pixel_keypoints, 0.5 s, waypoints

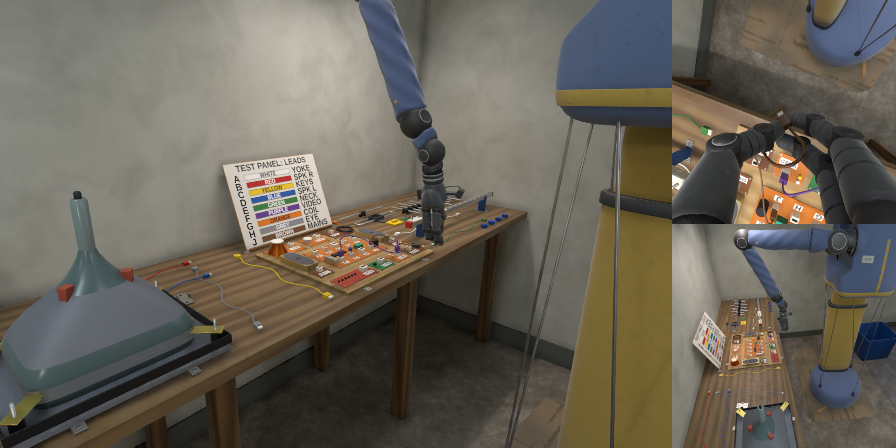R 308 38 1285, 15 91 39, -46 42 -78, 0, tips 0 -10 176, 15 15 179, -15 0 174. Base. Camera 1232, 0 -96 -29

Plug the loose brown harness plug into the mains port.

R585444523592497513594499510t500524487i500472486m500491495 B500500500
